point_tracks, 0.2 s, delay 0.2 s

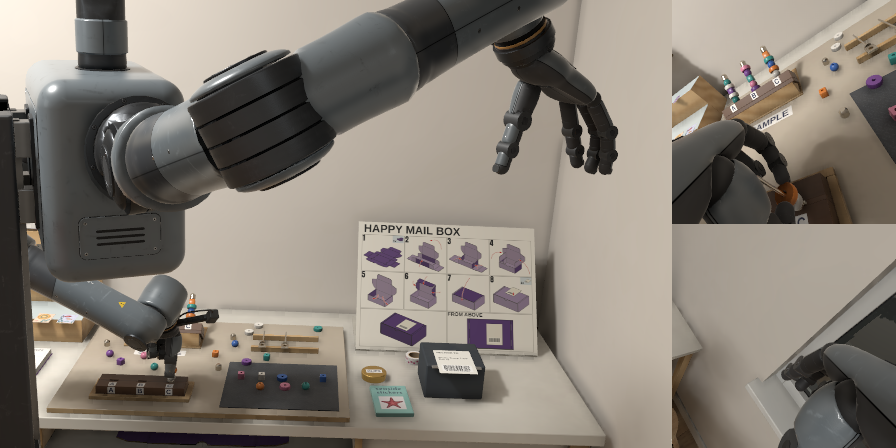R 243 -73 910, -5 96 28, 91 -7 40, 96, tips 17 -13 122, 29 106 123, 6 107 125, -18 107 121. L -326 288 1529, -3 96 28, 29 28 -91, 7, tips 17 -29 108, 25 -61 109, 6 -45 63, -14 -43 56. Base. Camera 782, 5 -96 -28
0: (557.3, 55.0, 0.876)
1: (502.4, 162.0, 0.887)
2: (583.1, 158.2, 0.933)
3: (0.017, -0.013, 0.122)
4: (0.029, 0.106, 0.123)
5: (0.006, 0.107, 0.125)
6: (-0.018, 0.107, 0.121)
10: (166.6, 313.7, 1.495)
11: (168.8, 373.8, 1.516)
12: (167.4, 367.4, 1.541)
13: (0.017, -0.029, 0.108)
14: (0.025, -0.061, 0.109)
15: (0.006, -0.045, 0.063)
16: (-0.014, -0.043, 0.056)
base: (0.000, 0.000, 0.000)

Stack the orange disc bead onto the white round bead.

0: (557.3, 55.0, 0.876)
1: (502.4, 162.1, 0.886)
2: (583.1, 158.3, 0.933)
10: (166.4, 315.1, 1.495)
11: (168.9, 376.1, 1.513)
12: (167.1, 368.0, 1.545)
13: (0.016, -0.023, 0.107)
14: (0.025, -0.067, 0.109)
15: (0.006, -0.045, 0.065)
16: (-0.014, -0.042, 0.058)
